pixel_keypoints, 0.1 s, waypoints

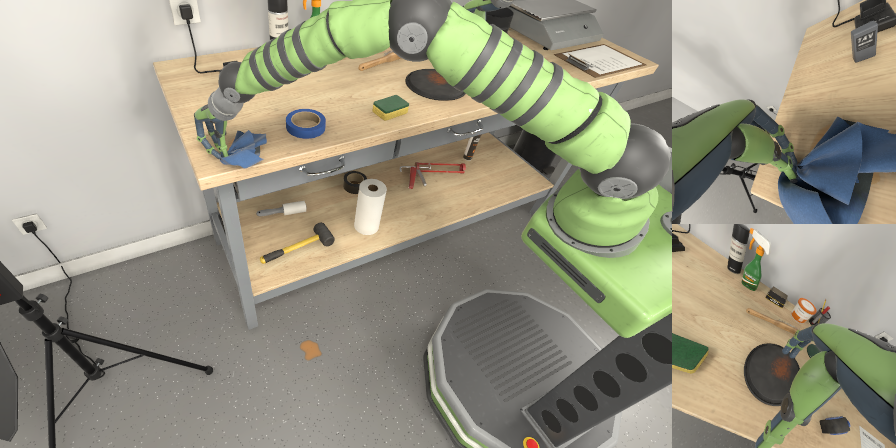R 370 -502 1126, -6 68 73, -44 -68 59, 118, tips 15 -28 141, 23 110 144, 6 110 144. L -293 -182 992, -6 67 74, 87 40 -30, 0, tips 14 -22 147, 22 -37 142, 4 -36 141. Camera 1545, 6 -68 -74

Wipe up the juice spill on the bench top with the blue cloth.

R641169500643253500613223500 L375328500387393500380389500t503464497i493518489m501508495
